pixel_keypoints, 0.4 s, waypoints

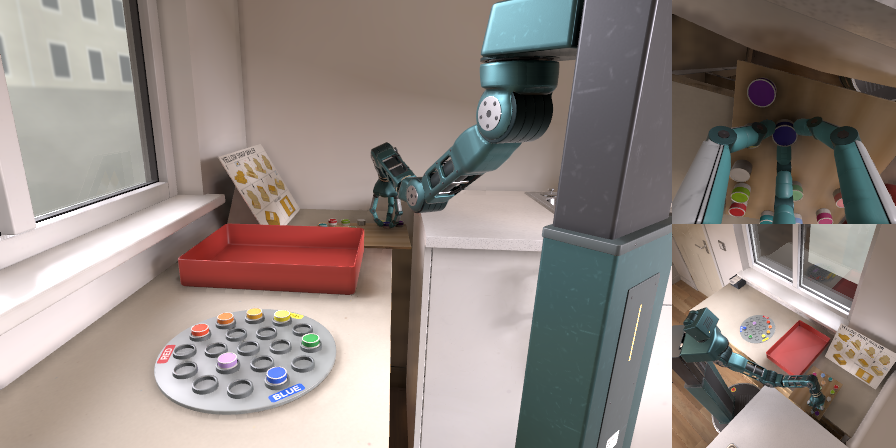R 171 -7 1426, 0 96 28, -36 26 -89, 25, tips 0 -20 152, 19 11 152, -17 10 152. Base. Camera 1239, -1 -96 -27

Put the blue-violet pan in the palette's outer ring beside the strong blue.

R542423466542476463540479470t500511496i487492493m513492493 B500500500
